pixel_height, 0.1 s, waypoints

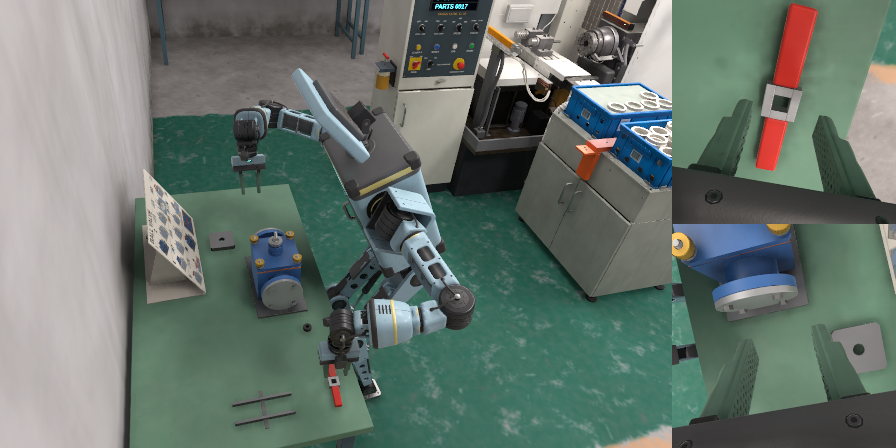R -215 1086 1496, 11 91 -39, -96 0 -27, 43. L 99 1302 918, -1 100 1, 98 1 18, 48. Base. Camera 1357, 5 63 78, 100 -8 0

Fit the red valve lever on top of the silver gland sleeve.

R250189272501500501500 L334370056500500500500 B500500500
